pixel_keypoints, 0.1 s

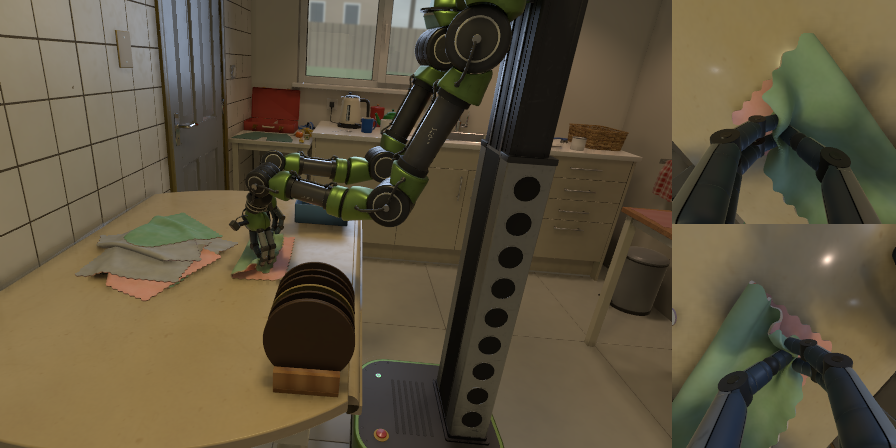R -212 29 1351, 15 83 53, 73 -46 51, 0, tips 0 0 144, 12 9 149, -12 15 143. L -207 100 1170, 13 98 16, -66 -3 75, 0, tips 0 2 145, 12 -9 147, -12 -10 147. Base. Camera 1342, 6 -93 -36

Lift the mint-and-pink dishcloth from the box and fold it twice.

R429467502434516500439512501t500520486i500474487m500497499 L422492497426554500429555500t500477485i500518491m500518491
